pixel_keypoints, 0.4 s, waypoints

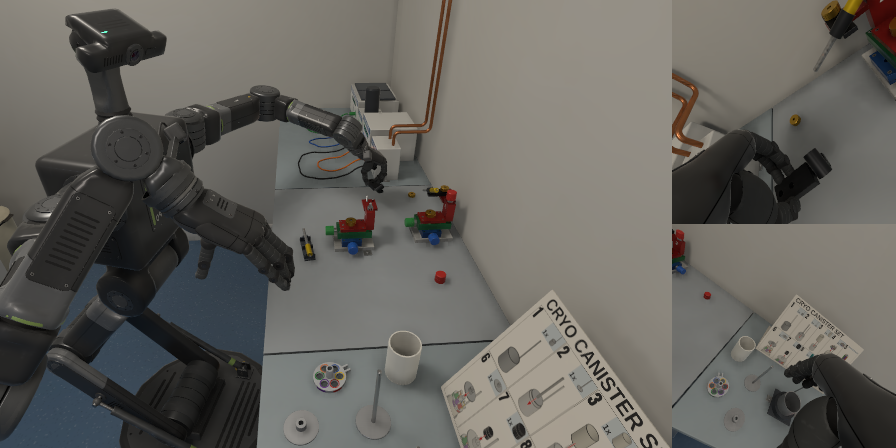R -130 67 580, -2 82 57, 100 0 4, 96, tips 15 -12 123, 21 106 124, 4 106 125, -13 107 122, -28 104 102. L 121 -144 1378, -8 74 67, -91 22 -35, 21, tips 15 -30 124, 24 -65 125, 7 -65 125, -10 -43 56, -22 -42 51. Base. Camera 746, 2 -82 -57

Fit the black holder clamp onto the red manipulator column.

R397462500367570500449570500 L537380454530428463539429451t502481493i499510497m499509497r500500500l501501501 B500500500
